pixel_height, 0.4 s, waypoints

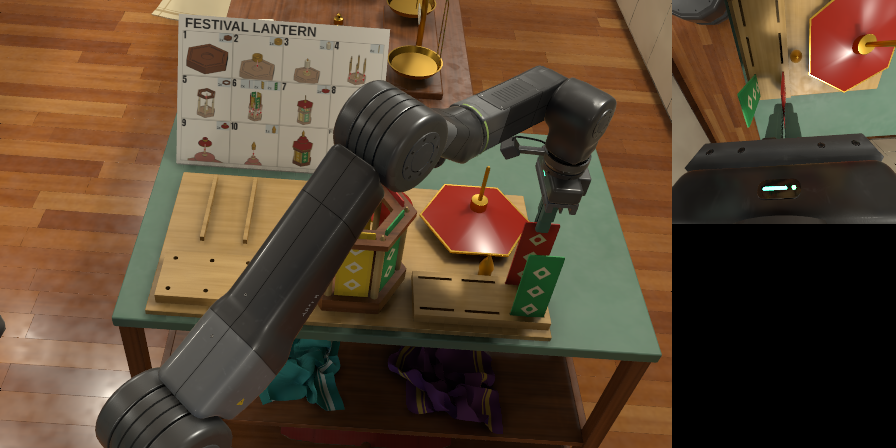R 390 851 871, 0 100 0, 4 0 100, 3. Base. Camera 1039, 4 71 71, 100 -6 0

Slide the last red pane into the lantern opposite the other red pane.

R552167306500526500497 B500500500
